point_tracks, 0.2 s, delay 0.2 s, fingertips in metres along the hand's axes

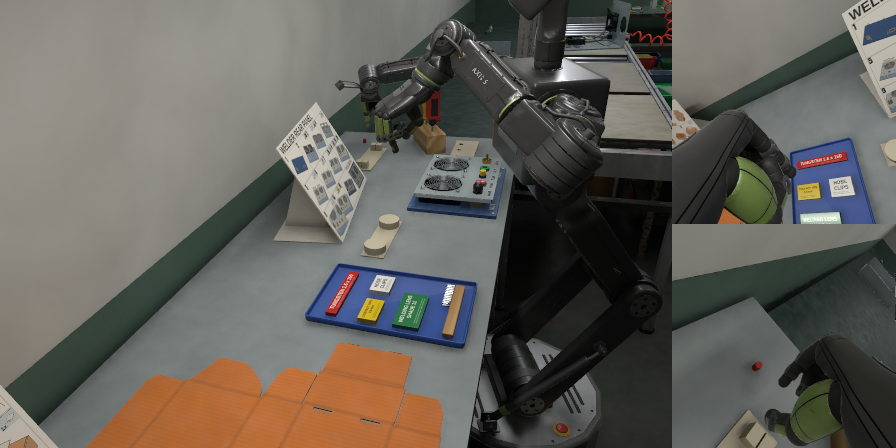R 117 -379 1941, 9 87 49, 5 -49 87, 15, tips 15 26 125, 15 68 126, 6 44 74, -10 40 66, -21 39 59. L 120 -153 1036, 8 88 48, 100 -6 -5, 0, tips 21 -44 81, 17 -48 125, 6 -44 74, -10 -40 66, -23 -39 59. Base. Camera 690, -7 -88 -47
0: (364.5, 89.7, 1.882)
1: (366.4, 123.1, 1.926)
2: (366.4, 120.1, 1.956)
3 thumb: (0.015, 0.026, 0.125)
4 index: (0.015, 0.068, 0.126)
5 middle: (0.006, 0.044, 0.074)
6 ring: (-0.010, 0.040, 0.066)
7 little: (-0.021, 0.039, 0.059)
10: (393.7, 86.2, 0.979)
11: (400.1, 146.1, 1.035)
12: (390.1, 146.8, 1.036)
13 thumb: (0.021, -0.044, 0.081)
14 index: (0.017, -0.048, 0.125)
15 middle: (0.006, -0.044, 0.074)
16 ring: (-0.010, -0.040, 0.066)
17 little: (-0.023, -0.039, 0.059)
base: (0.000, 0.000, 0.000)

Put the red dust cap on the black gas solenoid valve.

0: (362.8, 97.7, 1.957)
1: (363.8, 129.7, 2.002)
2: (366.2, 126.4, 2.031)
3 thumb: (0.015, 0.025, 0.125)
5 middle: (0.006, 0.043, 0.074)
6 ring: (-0.010, 0.040, 0.065)
10: (393.7, 86.1, 0.979)
11: (400.1, 146.0, 1.036)
12: (390.1, 146.7, 1.036)
14 index: (0.017, -0.049, 0.125)
16 ring: (-0.010, -0.040, 0.067)
17 little: (-0.022, -0.039, 0.060)
